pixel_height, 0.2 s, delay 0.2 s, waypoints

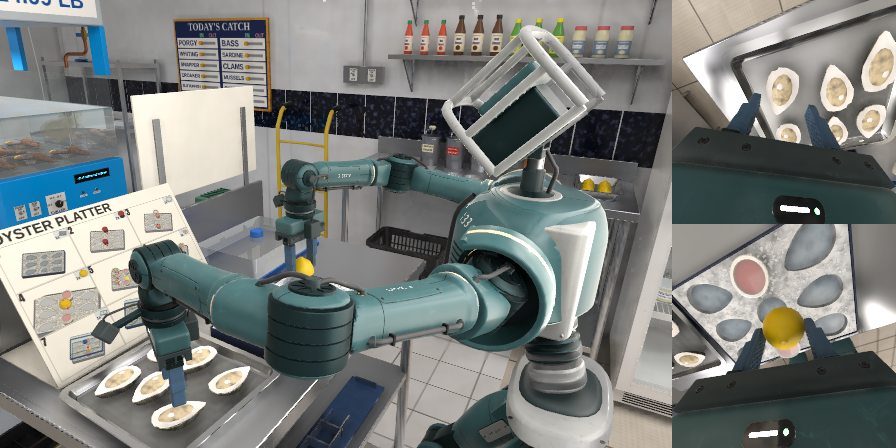R -70 453 959, 1 100 0, 62 -1 78, 55. L -249 498 610, 0 100 0, -50 0 87, 63. Base. Camera 576, 1 34 94, 100 -2 0

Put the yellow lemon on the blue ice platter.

R295283089500499501493 L171389070500497499500 B499500500
